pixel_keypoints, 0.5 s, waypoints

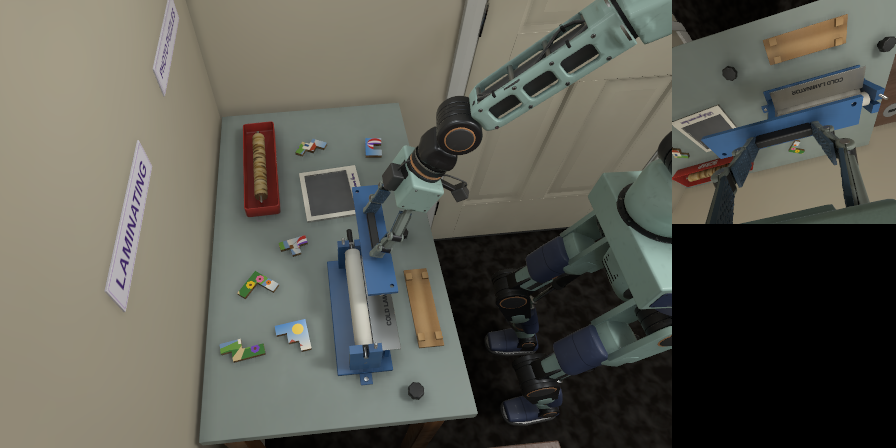R 77 9 910, -38 56 73, 9 81 -58, 89. Base. Camera 925, -2 -58 -82

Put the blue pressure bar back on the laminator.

R555513439522532443527602446 B500500500
